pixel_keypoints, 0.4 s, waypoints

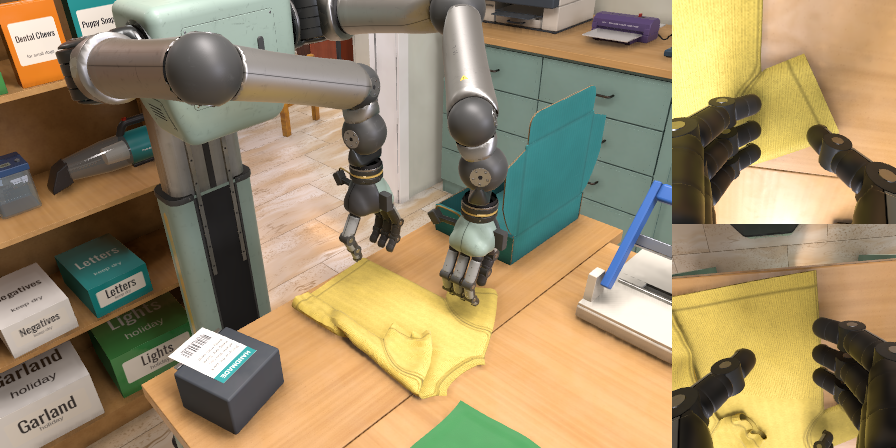R 64 42 1123, 7 85 52, 76 -38 52, 45, tips 0 -32 145, 23 31 147, 0 30 147, -23 31 147. L 246 110 1058, 5 85 52, 72 -39 58, 36, tips 0 28 145, 23 -26 147, 0 -26 147, -23 -26 147. Base. Camera 706, -7 -85 -52

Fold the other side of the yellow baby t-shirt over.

R530449500t500500500i500500500m500500500r500500500 L639521512644592512624615510t500500500i500500500m500500500r500500500 B500500500
